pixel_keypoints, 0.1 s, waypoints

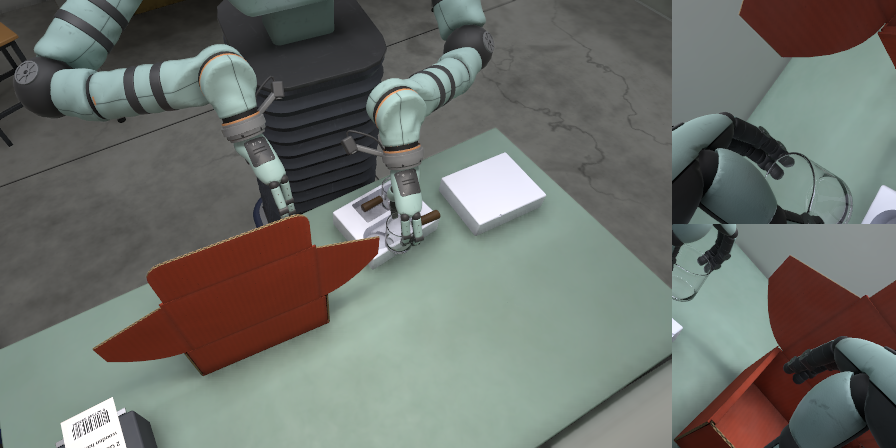R -97 -43 776, 2 58 82, 48 71 -51, 81, tips 13 -10 103, 18 89 104, 3 90 105. L 111 6 813, 2 58 81, -29 -78 56, 43, tips 13 -10 104, 18 -66 106, 3 -66 105. Base. Camera 800, -2 -58 -82

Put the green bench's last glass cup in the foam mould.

R430381500428429500453491500t500500500 L552420536541472527552503539t501479496i499514498m500508498 B500501500
